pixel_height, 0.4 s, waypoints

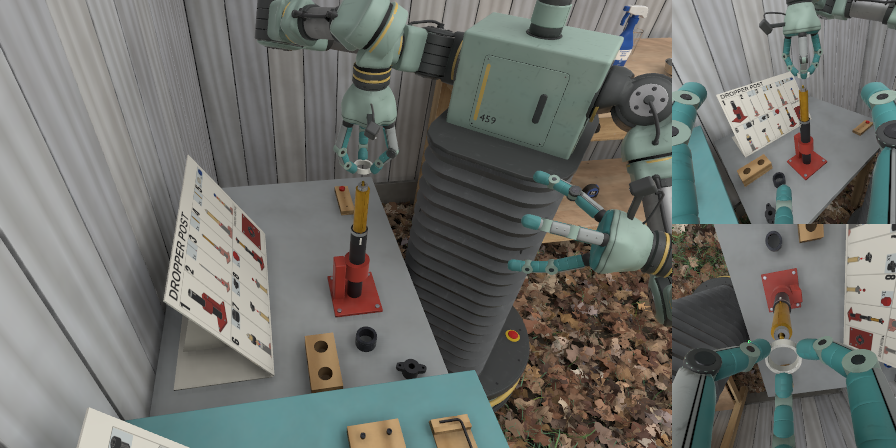R 61 433 667, -1 100 1, -86 -1 50, 29, tips 0 -23 146, 19 11 146, -20 11 146. L 299 415 487, -89 7 45, 39 -39 83, 142, tips 0 82 147, 71 -41 147, -71 -41 147. Base. Camera 799, 2 66 75, 100 -3 0

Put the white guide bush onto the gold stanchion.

R361193297500500499486t500513495i485491493m516491492 L528221385 B500500500
